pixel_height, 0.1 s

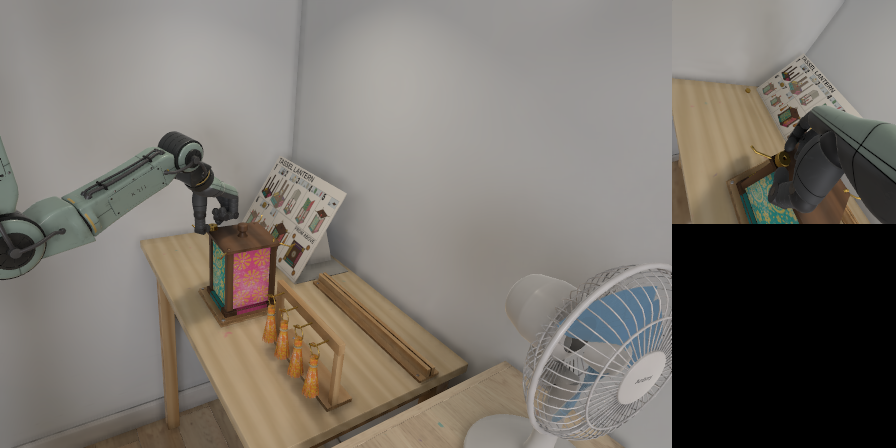R -260 464 998, 2 100 4, 37 -4 93, 18, tips 22 30 129, 23 81 130, 8 53 90, -14 48 80. Base. Camera 660, 4 39 92, 99 -10 0

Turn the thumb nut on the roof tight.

R213228195500469500501t500499501i500500500m500500500r500500499 B500500500
